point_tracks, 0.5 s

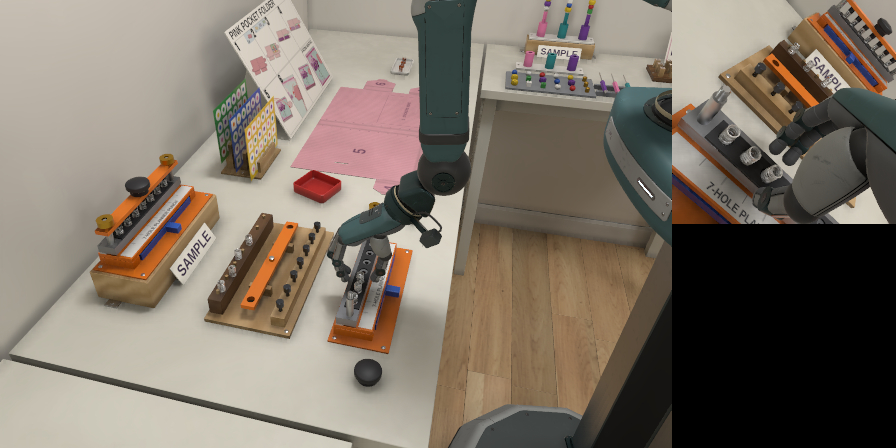R 41 83 922, 0 80 60, -98 -11 14, 33, tips 15 23 124, 24 71 126, 6 71 125. Base. Camera 1486, 0 -80 -60
0: (361.6, 214.5, 0.849)
1: (375.2, 274.2, 0.918)
2: (343.8, 270.3, 0.925)
3: (0.015, 0.023, 0.124)
4: (0.024, 0.071, 0.126)
5: (0.006, 0.071, 0.125)
base: (0.000, 0.000, 0.000)

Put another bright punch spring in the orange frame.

0: (342.7, 199.4, 0.843)
1: (357.8, 260.7, 0.912)
2: (326.3, 256.8, 0.920)
4: (0.024, 0.071, 0.125)
5: (0.006, 0.072, 0.125)
